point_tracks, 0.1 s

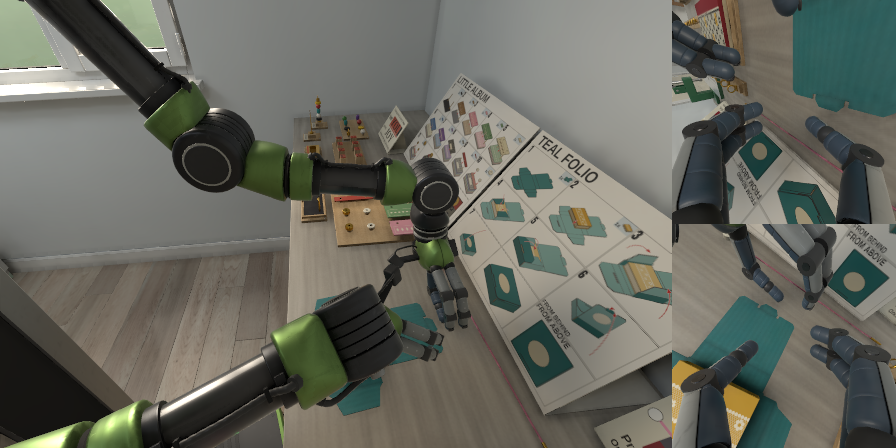R 123 178 529, 66 37 66, 65 17 -74, 58, tips 0 -38 146, 12 37 147, -12 37 147. L 199 164 571, 19 97 -14, 0 14 99, 47, tips 0 33 145, 12 -31 146, -12 -31 146. Base. Camera 1346, -3 -77 -63
0: (366.3, 319.5, 0.451)
1: (391.6, 322.4, 0.558)
2: (430.6, 342.7, 0.501)
3: (0.000, -0.038, 0.146)
4: (0.012, 0.037, 0.147)
5: (-0.012, 0.037, 0.147)
10: (431.8, 249.0, 0.588)
11: (441.6, 313.3, 0.604)
12: (454.7, 318.7, 0.538)
13: (0.000, 0.033, 0.145)
14: (0.012, -0.031, 0.146)
15: (-0.012, -0.031, 0.146)
base: (0.000, 0.000, 0.000)

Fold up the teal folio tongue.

0: (384.2, 331.4, 0.451)
1: (404.5, 332.3, 0.560)
2: (445.8, 345.3, 0.507)
3: (0.000, -0.037, 0.146)
4: (0.012, 0.035, 0.147)
5: (-0.012, 0.035, 0.147)
10: (431.5, 248.9, 0.588)
11: (441.3, 313.2, 0.604)
12: (454.5, 318.6, 0.538)
14: (0.012, -0.032, 0.146)
15: (-0.012, -0.032, 0.146)
